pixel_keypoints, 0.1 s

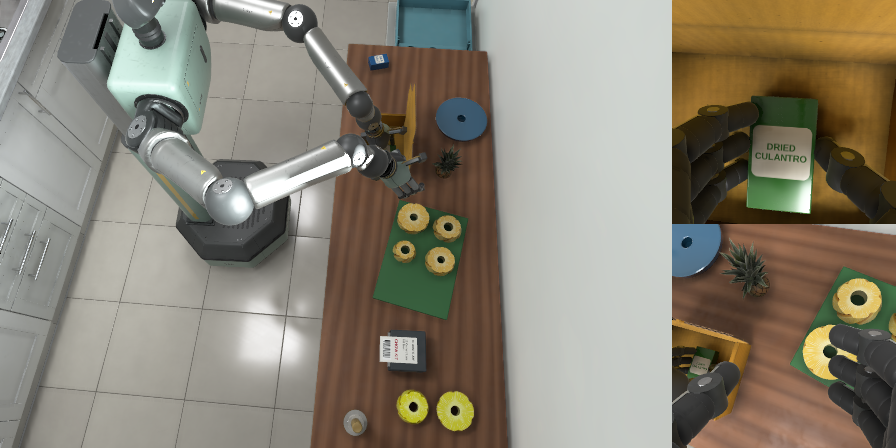R 203 -136 1202, 51 4 86, 28 94 -21, 62, tips 0 -40 145, 23 39 146, 0 39 146, -23 39 146. L 172 -257 1494, 32 26 91, -5 96 -26, 42, tips 0 29 144, 23 -26 146, 0 -31 147, -23 -30 146. Base. Camera 1333, -1 -36 -93

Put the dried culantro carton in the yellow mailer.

R554416500567404501577448499t500500500i500500500m500500500r500500500 L540366501548404500548375502t500501500i500499500m500499500r500499500 B500500500
